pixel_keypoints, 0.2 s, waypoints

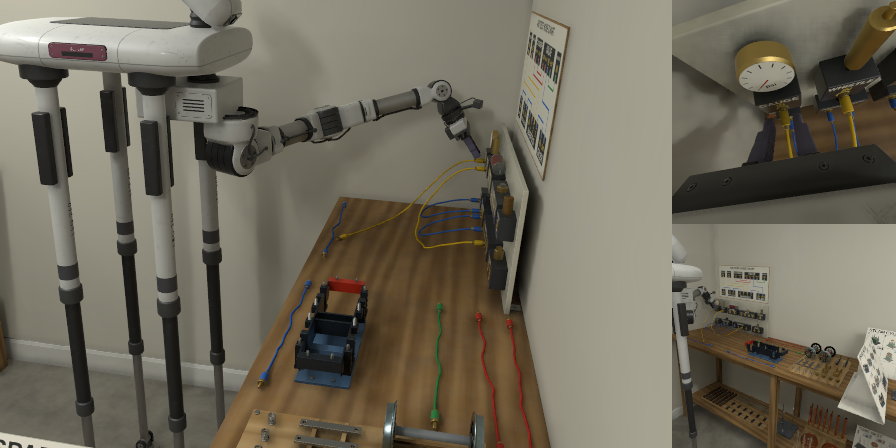R 433 -221 1952, 55 80 22, -18 37 -91, 25. Base. Camera 717, 4 -93 -37

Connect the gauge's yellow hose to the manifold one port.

R612332496632378494631384494 B500500500
